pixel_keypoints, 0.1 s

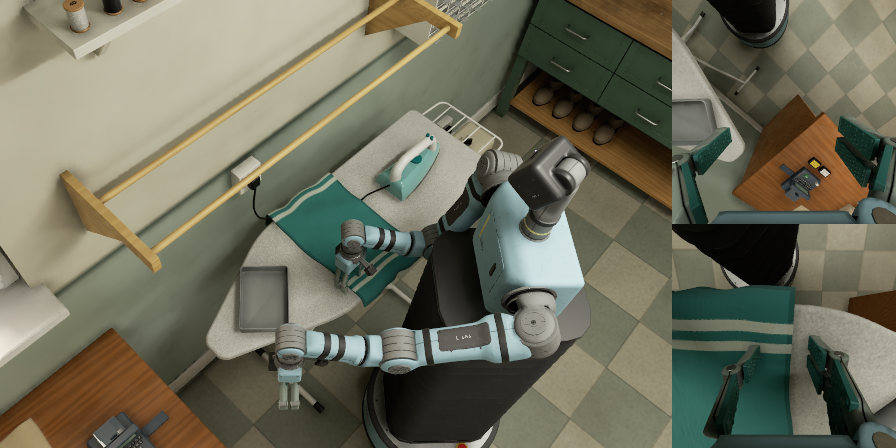R 39 162 1888, -2 59 81, -68 59 -45, 60. L -112 370 1526, -7 54 84, 4 84 -54, 120. Camera 2571, 7 -54 -84

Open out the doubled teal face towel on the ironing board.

R510553500520569500502596504 L453702500452774500452688500
